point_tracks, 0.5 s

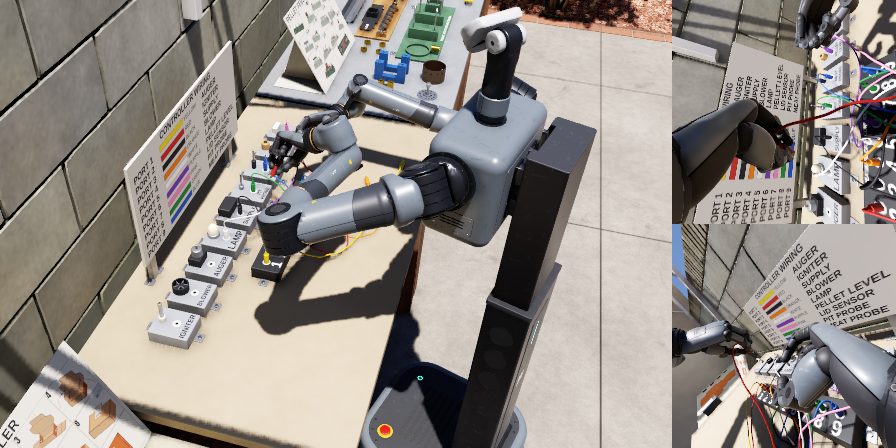R -59 -220 1992, -5 81 -58, -99 -12 -8, 10, tips 17 27 108, 26 65 109, 6 43 75, -13 40 66. L -145 -143 1841, -57 72 40, 47 69 -55, 3, tips 16 -38 123, 24 -56 124, 6 -58 124, -14 -43 56. Base. Camera 1361, 3 -75 -66
0: (316.4, 110.9, 2.062)
1: (318.9, 143.3, 1.994)
2: (308.0, 141.9, 1.991)
3: (0.017, 0.027, 0.108)
4: (0.026, 0.065, 0.109)
5: (0.006, 0.043, 0.075)
6: (-0.013, 0.040, 0.066)
10: (303.7, 130.2, 1.793)
11: (279.4, 169.5, 1.835)
12: (275.6, 163.7, 1.847)
13: (0.016, -0.038, 0.123)
14: (0.024, -0.056, 0.124)
15: (0.006, -0.058, 0.124)
16: (-0.014, -0.043, 0.056)
base: (0.000, 0.000, 0.000)

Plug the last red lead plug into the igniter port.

0: (340.3, 100.6, 2.076)
1: (340.1, 138.2, 2.032)
2: (329.5, 136.9, 2.033)
6: (-0.013, 0.041, 0.066)
10: (279.0, 145.7, 1.745)
11: (260.0, 188.5, 1.788)
12: (254.3, 183.7, 1.795)
13: (0.017, -0.055, 0.116)
14: (0.024, -0.050, 0.122)
15: (0.006, -0.046, 0.119)
16: (-0.013, -0.042, 0.057)
